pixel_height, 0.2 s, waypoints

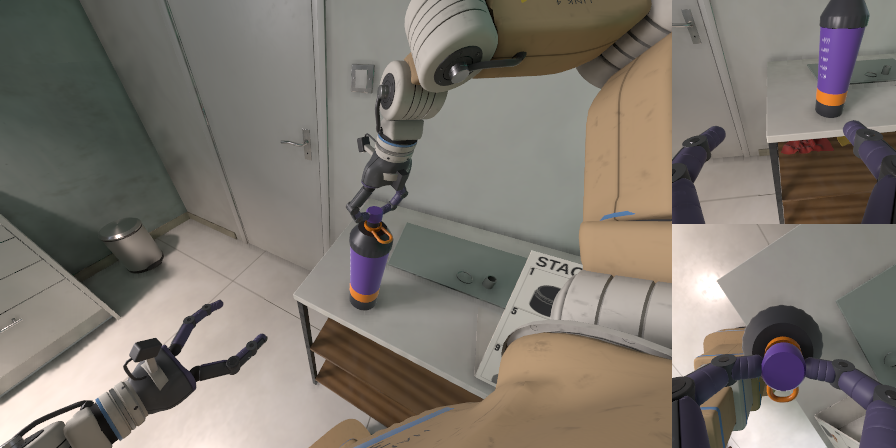R 78 281 371, -8 98 17, 89 -1 46, 27, tips 0 -22 130, 0 21 130. L -183 400 204, 53 24 81, 84 0 -55, 103, tips 0 60 146, 0 -60 147. Base. Head -33 39. Camera 575, 0 63 78, 100 0 0

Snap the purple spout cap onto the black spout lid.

R372218287500500501486t500513493i500479489 L235322176500502500501t500500500i500500500 B500500500 E502500
